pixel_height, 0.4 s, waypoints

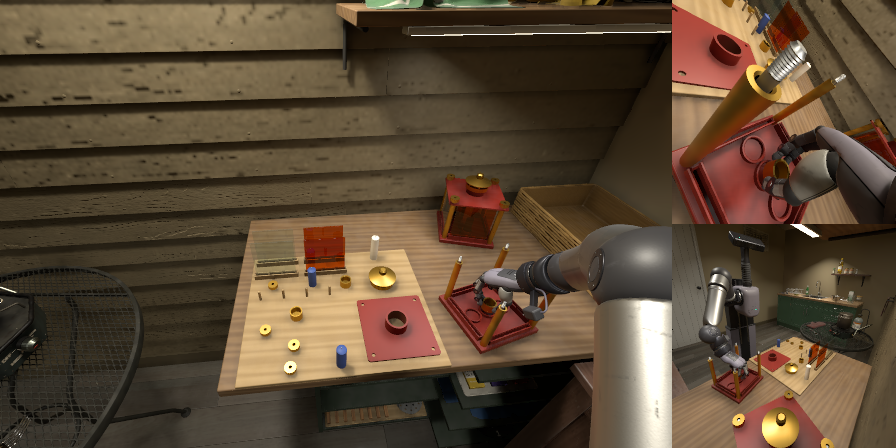R 336 551 422, 3 100 -2, -56 3 83, 21, tips 13 21 104, 20 53 105, 5 56 104, -8 36 47. Base. Camera 594, 0 61 79, 100 0 0

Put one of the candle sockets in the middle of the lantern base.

R487305038505500502485t501512497i499495499m500494498r500500500 B500500500
